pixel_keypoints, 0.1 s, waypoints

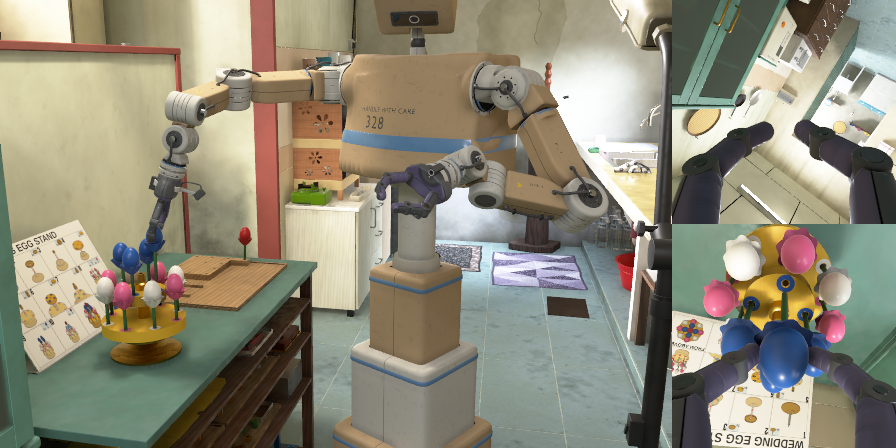R -429 24 1622, -31 93 20, 2 21 -98, 34, tips 0 -25 146, 0 25 146. L 92 -39 1156, -65 30 -69, 69 62 -38, 16, tips 0 16 146, 0 -16 147. Base. Camera 691, -1 -97 -23

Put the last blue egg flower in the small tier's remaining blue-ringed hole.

R334453501323521496318527504t500505499i500492498 L594437499561473499546455500t500500500i500500500
